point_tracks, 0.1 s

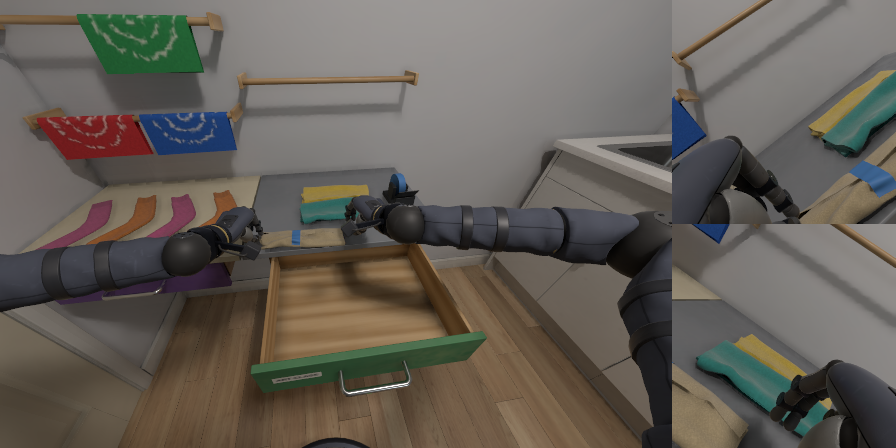R 47 1 617, -22 46 86, -24 -88 41, 26, tips 15 26 124, 24 67 125, 6 67 126, -10 40 66, -21 39 59. L -203 24 591, 12 36 92, -9 93 -35, 0, tips 14 -37 124, 18 -49 125, 6 -44 68, -10 -41 60, -21 -40 55. Base. Head 0 39. Camera 1256, 0 -78 -63
0: (367.0, 199.0, 0.514)
1: (354.6, 230.7, 0.607)
2: (350.0, 216.0, 0.626)
3: (0.015, 0.026, 0.124)
4: (0.024, 0.067, 0.125)
5: (0.006, 0.067, 0.126)
6: (-0.010, 0.040, 0.066)
7: (-0.021, 0.039, 0.059)
10: (233.3, 214.1, 0.480)
11: (257.2, 235.8, 0.588)
12: (258.8, 228.6, 0.595)
13: (0.014, -0.037, 0.124)
14: (0.018, -0.049, 0.125)
15: (0.006, -0.044, 0.068)
16: (-0.010, -0.041, 0.060)
17: (-0.021, -0.040, 0.055)
base: (0.000, 0.000, 0.000)
head: (-0.001, 0.681)

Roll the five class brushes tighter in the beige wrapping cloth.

5: (0.006, 0.067, 0.125)
6: (-0.010, 0.040, 0.065)
7: (-0.022, 0.039, 0.059)
10: (233.4, 214.1, 0.480)
11: (257.2, 235.9, 0.588)
12: (258.8, 228.6, 0.595)
13: (0.015, -0.037, 0.124)
14: (0.018, -0.052, 0.126)
15: (0.006, -0.043, 0.070)
